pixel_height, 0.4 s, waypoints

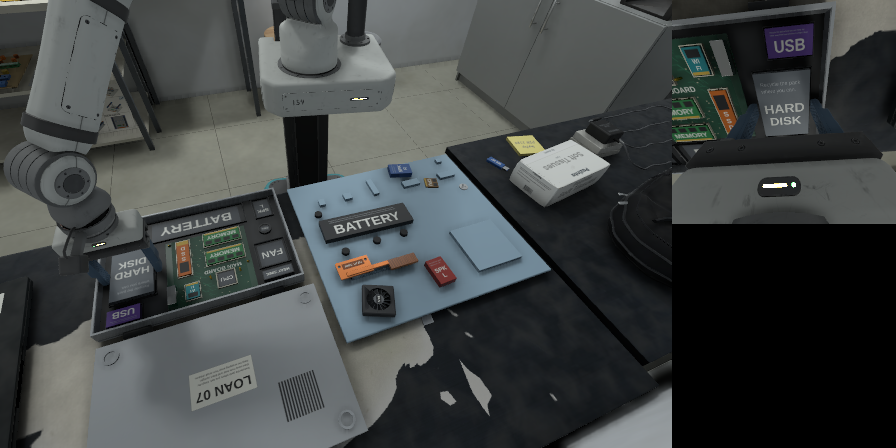R -343 509 317, 0 100 0, -94 0 -35, 75. Base. Camera 536, 3 76 65, 100 -3 0

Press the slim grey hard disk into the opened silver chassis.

R128267034499500500500 B500500500
